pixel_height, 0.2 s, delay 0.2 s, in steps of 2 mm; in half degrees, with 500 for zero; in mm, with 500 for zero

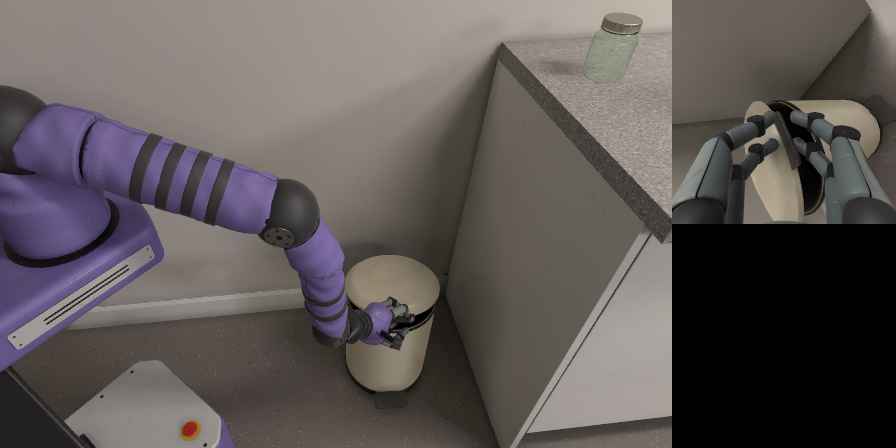R 140 912 641, 64 60 48, -35 78 -52, 14, tips 18 -15 146, 18 15 146, -18 16 147, -18 -15 146. Camera 1327, -1 68 73, 100 2 0

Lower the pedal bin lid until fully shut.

R398335183516514504501t500501500i500500500m500498499r500500500
